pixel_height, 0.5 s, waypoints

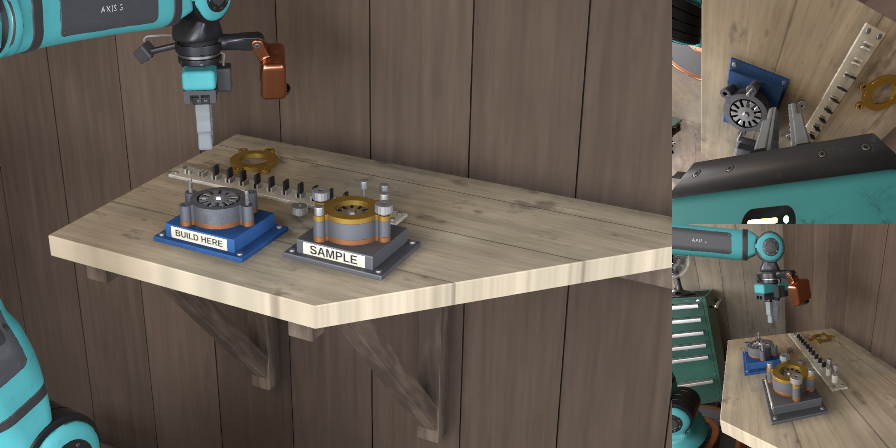R -208 586 1593, 0 100 -1, -6 1 100, 15. Camera 712, -1 42 91, 100 2 0

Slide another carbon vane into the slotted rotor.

R212143076501407500500
